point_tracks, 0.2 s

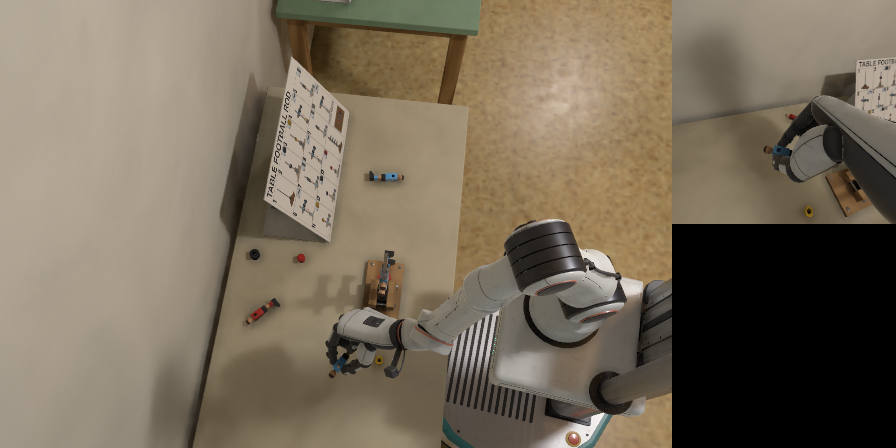R 10 324 1557, -32 68 66, -75 -61 27, 3, tips 21 48 176, 24 82 178, 9 64 89, -15 61 80, -31 60 72. Base. Camera 1759, -4 -36 -93
0: (356.6, 332.4, 1.478)
1: (342.9, 365.1, 1.554)
2: (335.4, 358.5, 1.560)
3: (0.021, 0.048, 0.176)
4: (0.024, 0.082, 0.178)
5: (0.009, 0.064, 0.089)
6: (-0.015, 0.061, 0.080)
7: (-0.031, 0.060, 0.072)
base: (0.000, 0.000, 0.000)

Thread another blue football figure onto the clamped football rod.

0: (344.9, 315.4, 1.459)
1: (333.0, 350.4, 1.534)
2: (326.1, 345.3, 1.539)
3: (0.023, 0.065, 0.171)
4: (0.026, 0.067, 0.173)
7: (-0.031, 0.059, 0.072)
